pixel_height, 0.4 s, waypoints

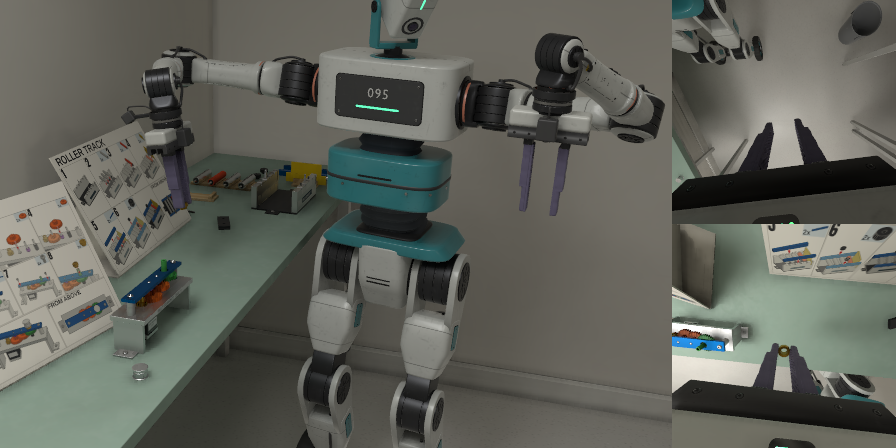R -316 536 1627, 17 98 -5, 28 0 96, 21. L 369 401 1274, 0 100 1, 93 0 -36, 40. Base. Camera 719, 1 33 94, 100 -4 0

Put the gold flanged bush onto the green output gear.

R181200183500500500479 L538204318500500500500 B500500571
